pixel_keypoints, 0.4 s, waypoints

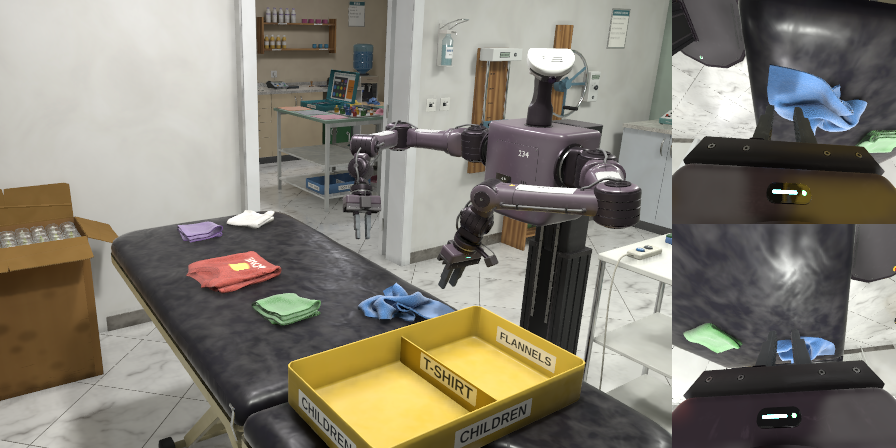R 82 34 1853, 2 99 -17, 96 2 27, 20. L 301 156 1626, -24 80 55, -84 11 -53, 27. Base. Camera 1576, 2 -95 -31

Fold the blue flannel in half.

R524458500519515500532515500 L631555503611608505625603504 B500500500
